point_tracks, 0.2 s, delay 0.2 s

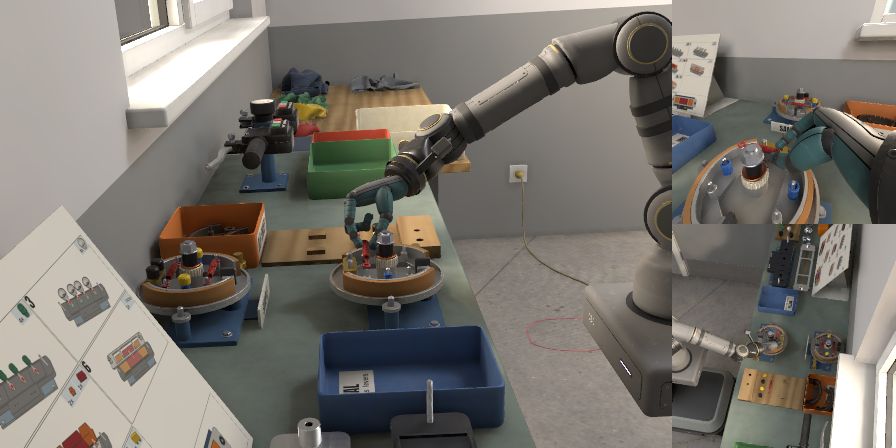R 41 25 1041, -7 89 -44, -100 -8 0, 1, tips 13 29 104, 13 48 104, 6 37 57. Base. Camera 463, -5 -94 -34
0: (368.9, 166.9, 1.094)
1: (371.8, 241.4, 1.041)
2: (356.9, 240.2, 1.041)
3: (0.013, 0.029, 0.104)
4: (0.013, 0.048, 0.104)
5: (0.006, 0.037, 0.057)
base: (0.000, 0.000, 0.000)

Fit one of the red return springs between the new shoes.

0: (368.4, 174.4, 1.097)
1: (371.9, 248.5, 1.043)
2: (357.6, 247.7, 1.043)
3: (0.013, 0.032, 0.103)
4: (0.014, 0.046, 0.104)
